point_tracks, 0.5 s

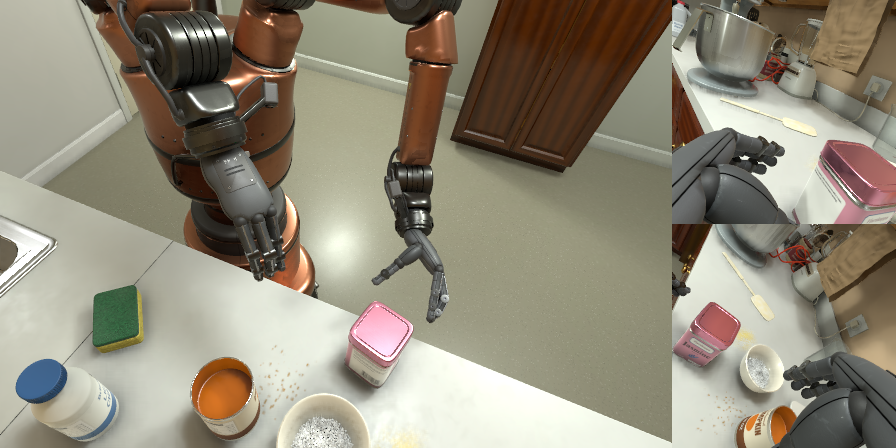R -95 15 480, -7 65 76, 53 66 -52, 81, tips 13 -10 103, 18 89 104, 3 90 105, -11 90 102. L 108 115 618, -58 78 -25, -80 -49 35, 81, tips 13 10 103, 18 -89 104, 3 -90 105, -11 -90 102. Camera 620, 6 -65 -76
0: (247.1, 159.9, 0.389)
1: (240.3, 208.9, 0.506)
2: (275.8, 265.1, 0.454)
3: (0.013, -0.010, 0.103)
4: (0.018, 0.089, 0.104)
5: (0.003, 0.090, 0.105)
6: (-0.011, 0.090, 0.102)
10: (442.1, 235.9, 0.648)
11: (376.4, 278.6, 0.636)
12: (431.5, 313.8, 0.601)
13: (0.013, 0.010, 0.103)
14: (0.018, -0.089, 0.104)
15: (0.003, -0.090, 0.105)
16: (-0.011, -0.090, 0.102)

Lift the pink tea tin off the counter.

0: (247.4, 160.1, 0.390)
1: (240.6, 209.1, 0.507)
2: (276.0, 265.3, 0.454)
10: (436.3, 249.6, 0.641)
11: (369.4, 292.5, 0.630)
12: (424.3, 329.2, 0.594)
